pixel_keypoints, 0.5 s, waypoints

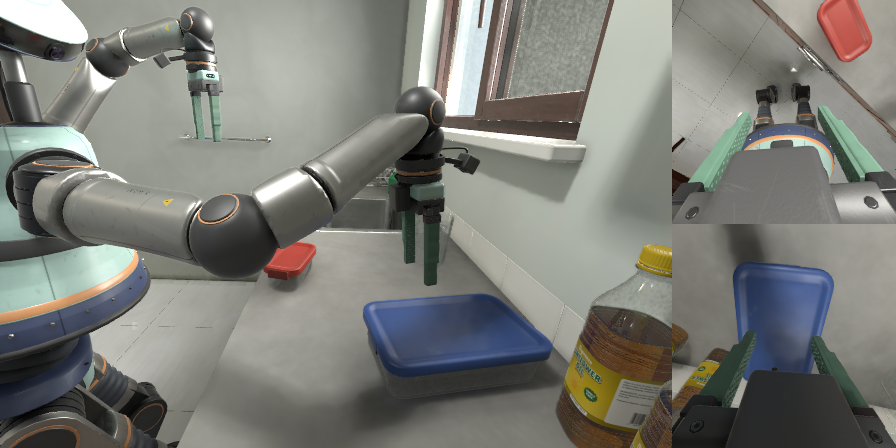R 132 66 494, 9 94 32, -18 -31 94, 66. L -307 -213 748, -3 95 33, 71 25 -66, 80. Camera 404, 3 -94 -33

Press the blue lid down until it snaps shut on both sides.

R581452500596583487570542513 L367285500
